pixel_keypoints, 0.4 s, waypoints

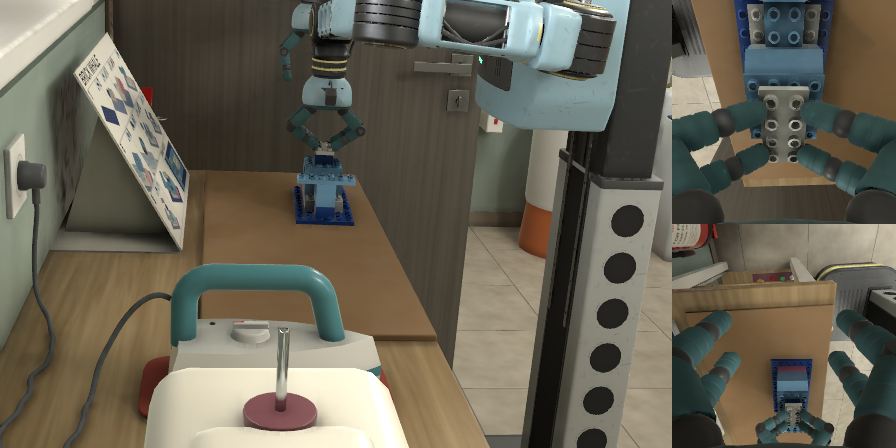R -47 -289 1854, -6 95 31, 100 4 9, 76, tips 19 -46 131, 19 46 131, -19 46 131, -19 -45 131. L -21 -124 1668, -6 95 31, -100 -4 -8, 20, tips 19 18 108, 19 -18 109, -19 -18 109, -19 18 108. Base. Camera 506, 6 -95 -31

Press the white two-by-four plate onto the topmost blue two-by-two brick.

R478180500452273500498277500t500500500i500500500m500500500r500500500 L491303503479404503493405503t500497498i500506497m500506497r500494497 B500500500
